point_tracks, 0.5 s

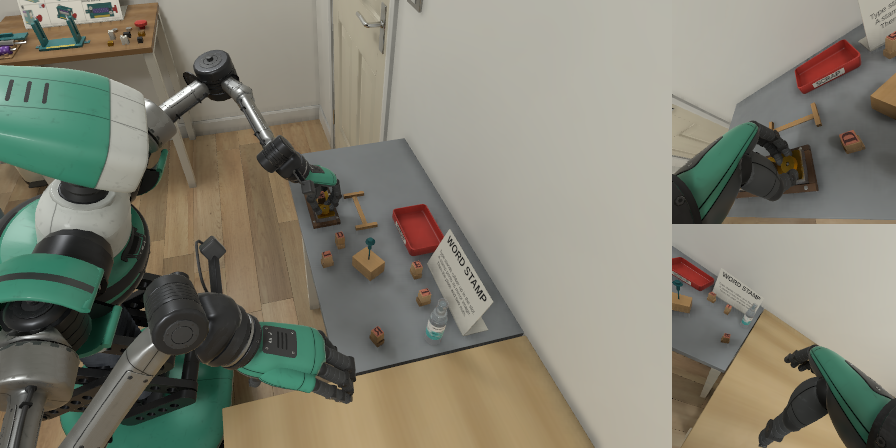R -48 200 556, 1 69 72, 99 -8 6, 96, tips 15 -12 123, 21 106 124, 4 106 125, -13 107 122, -28 104 102. L -30 -42 1048, -1 69 73, -85 38 -37, 16, tips 19 -31 124, 23 -64 125, 5 -61 124, -10 -40 58, -21 -40 52. Camera 765, -1 -69 -72
0: (290.9, 327.6, 0.470)
1: (254.7, 378.9, 0.553)
2: (342.5, 369.9, 0.560)
3: (0.015, -0.012, 0.123)
4: (0.021, 0.106, 0.124)
5: (0.004, 0.106, 0.125)
6: (-0.013, 0.107, 0.122)
7: (-0.028, 0.104, 0.102)
10: (322.1, 168.3, 0.961)
11: (316.5, 208.7, 1.042)
12: (329.0, 203.3, 1.055)
13: (0.019, -0.031, 0.124)
14: (0.023, -0.064, 0.125)
15: (0.005, -0.061, 0.124)
16: (-0.010, -0.040, 0.058)
17: (-0.021, -0.040, 0.052)

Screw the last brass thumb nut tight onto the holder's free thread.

0: (291.0, 328.0, 0.470)
1: (254.9, 379.2, 0.553)
2: (342.6, 370.2, 0.560)
10: (322.5, 167.9, 0.961)
11: (319.2, 206.5, 1.046)
12: (327.4, 205.1, 1.050)
13: (0.017, -0.059, 0.112)
14: (0.021, -0.051, 0.120)
15: (0.005, -0.051, 0.120)
16: (-0.011, -0.042, 0.056)
17: (-0.021, -0.041, 0.051)
